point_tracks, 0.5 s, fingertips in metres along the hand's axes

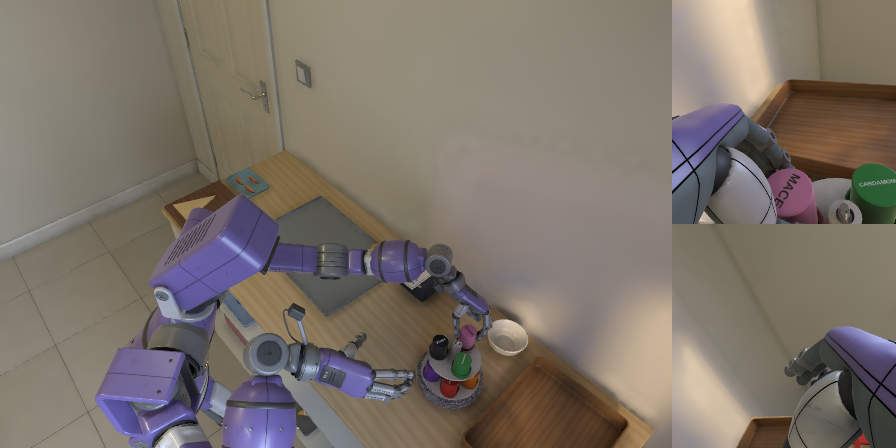R 88 242 910, 67 -6 74, 67 48 -57, 96, tips 15 -12 123, 21 106 124, 4 106 125, -13 107 122. L 357 291 1333, -5 93 37, -98 -11 15, 36, tips 15 -17 124, 23 -68 125, 6 -68 125, -11 -43 56. Base. Camera 1324, -2 -72 -69
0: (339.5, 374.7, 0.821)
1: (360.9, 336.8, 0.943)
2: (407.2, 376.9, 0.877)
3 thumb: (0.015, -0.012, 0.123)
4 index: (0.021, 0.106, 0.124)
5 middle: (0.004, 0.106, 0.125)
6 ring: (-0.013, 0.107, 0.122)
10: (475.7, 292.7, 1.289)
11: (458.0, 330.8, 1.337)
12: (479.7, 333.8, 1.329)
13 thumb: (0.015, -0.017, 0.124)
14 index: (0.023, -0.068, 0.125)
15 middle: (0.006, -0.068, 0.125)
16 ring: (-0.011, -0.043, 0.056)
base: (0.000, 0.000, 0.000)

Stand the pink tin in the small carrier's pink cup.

0: (339.5, 374.5, 0.821)
1: (360.8, 336.7, 0.943)
2: (407.1, 376.8, 0.877)
10: (474.4, 297.6, 1.303)
11: (459.9, 335.5, 1.350)
12: (475.5, 337.7, 1.344)
13 thumb: (0.015, -0.026, 0.123)
14 index: (0.023, -0.065, 0.124)
15 middle: (0.006, -0.063, 0.124)
